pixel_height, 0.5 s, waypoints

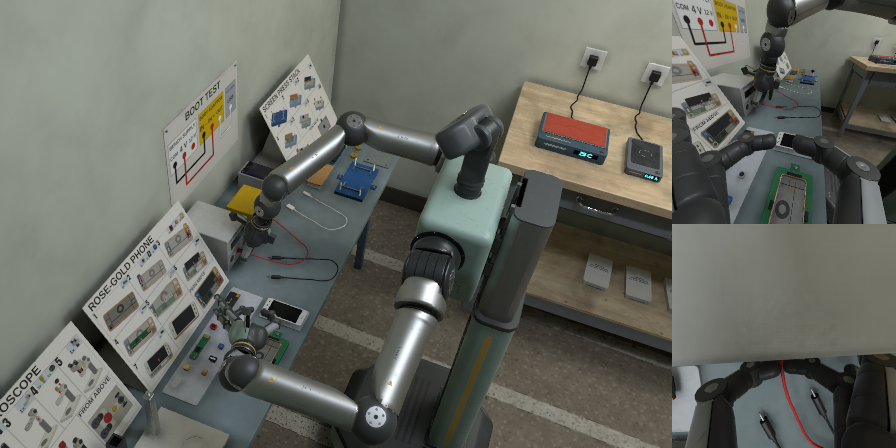R -138 1441 1387, -24 96 11, 34 -2 94, 0, tips 0 -12 129, 23 79 144, 0 6 131, -23 79 145. L -81 1282 1044, 13 21 97, 99 2 -13, 16, tips 0 18 129, 23 -102 129, 0 -16 131, -23 -102 129. Base. Camera 1473, 6 68 73, 100 -9 0

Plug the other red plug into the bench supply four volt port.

R247252032500500500517t500493500i500522485m500510500r500523484 L257308190500500500499t500500500i500499500m500500500r500499500 B500500500
